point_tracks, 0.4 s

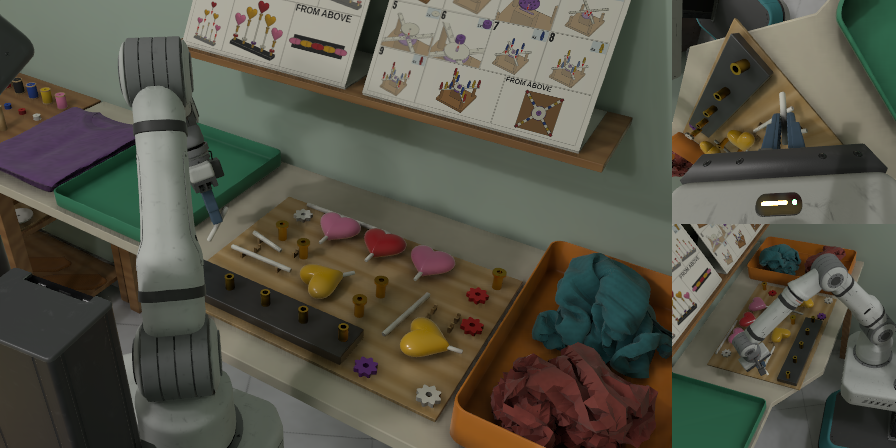R -247 -15 1430, 27 90 35, -32 -26 91, 9. Base. Camera 1685, 2 -82 -57
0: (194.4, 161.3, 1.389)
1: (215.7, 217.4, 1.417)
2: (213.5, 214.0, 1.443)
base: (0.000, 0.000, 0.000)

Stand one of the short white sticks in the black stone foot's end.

0: (167.6, 169.3, 1.339)
1: (201.8, 220.6, 1.377)
2: (202.0, 216.9, 1.396)
